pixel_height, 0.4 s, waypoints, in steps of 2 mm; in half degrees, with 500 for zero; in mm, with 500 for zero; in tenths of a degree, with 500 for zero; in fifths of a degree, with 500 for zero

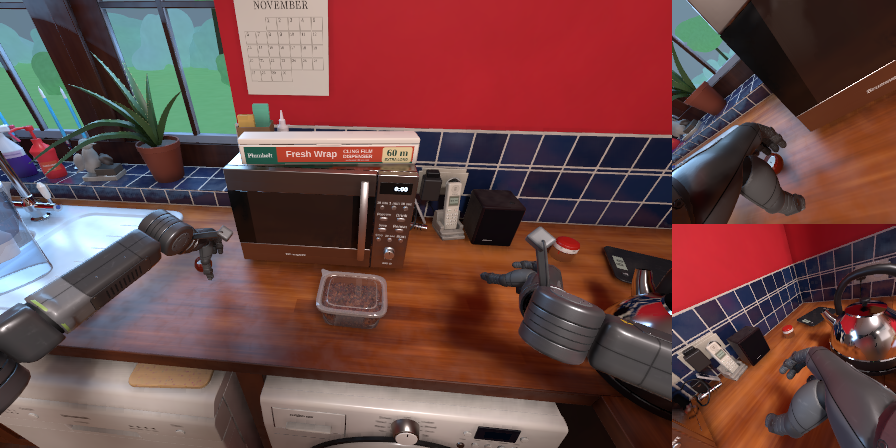R 331 397 407, -21 57 79, 97 0 26, 60, tips 15 9 125, 23 84 126, 6 84 126, -10 40 66, -21 39 60. L -322 509 562, -1 100 9, 9 9 -99, 73, tips 15 -2 125, 21 -90 125, 4 -92 125, -12 -93 122, -28 -95 107. Base. Head 0 34. Camera 1496, 0 57 82, 100 0 0

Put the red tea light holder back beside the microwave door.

R503272549500500500501t500500500i500500500r500500500l501500500 L200251483504491500503t500502499i500497500m500500500r500500500l500501501 B500500500 E500501
